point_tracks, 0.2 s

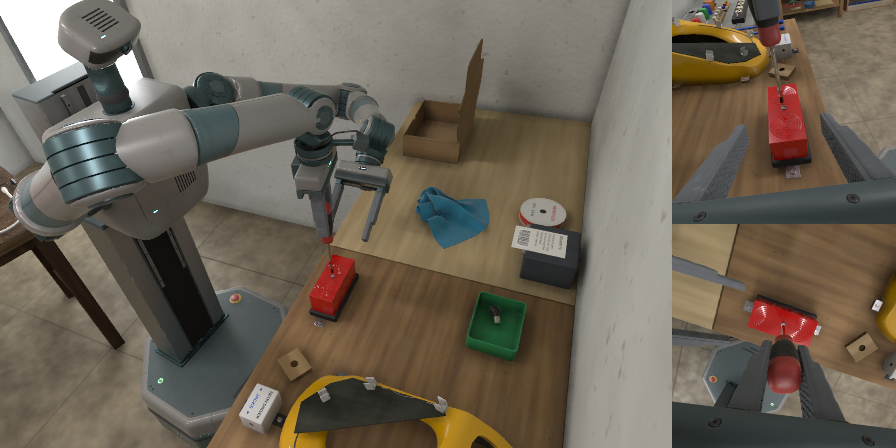R -22 1 955, 9 74 67, -22 67 -71, 29. L 24 17 1088, -30 93 -22, -91 -21 35, 85. Base. Camera 875, -9 -73 -67
0: (317.5, 176.4, 0.875)
1: (327.0, 215.7, 0.972)
2: (321.5, 231.6, 0.938)
10: (360.2, 183.5, 1.115)
11: (325.0, 225.5, 1.107)
12: (366.4, 235.3, 1.070)
base: (0.000, 0.000, 0.000)

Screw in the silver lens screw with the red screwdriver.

0: (317.6, 176.6, 0.875)
1: (320.0, 218.5, 0.969)
2: (329.0, 228.9, 0.943)
10: (360.1, 183.7, 1.115)
11: (324.9, 225.7, 1.107)
12: (366.3, 235.4, 1.070)
